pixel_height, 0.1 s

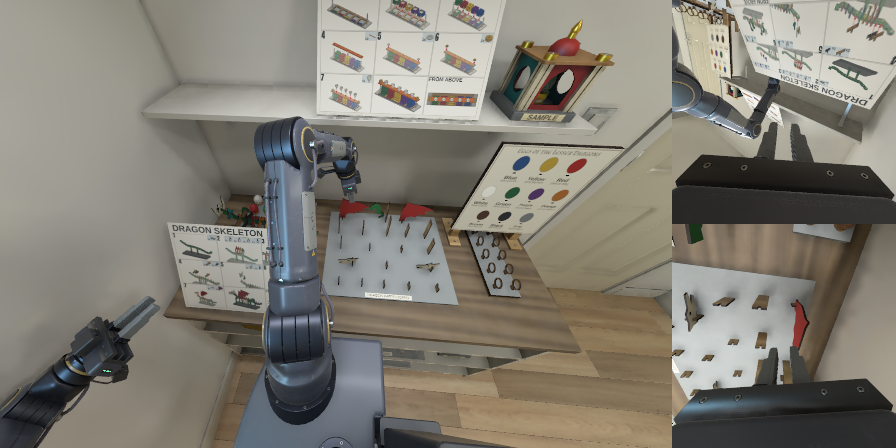R 60 589 636, 20 98 8, -13 -6 99, 16. L -408 490 181, 61 -14 78, -77 8 63, 18. Base. Head -86 49. Camera 761, 0 76 65, 100 0 0

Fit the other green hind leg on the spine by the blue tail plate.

R363196162500496494500 L148305271 B500500500 E500500
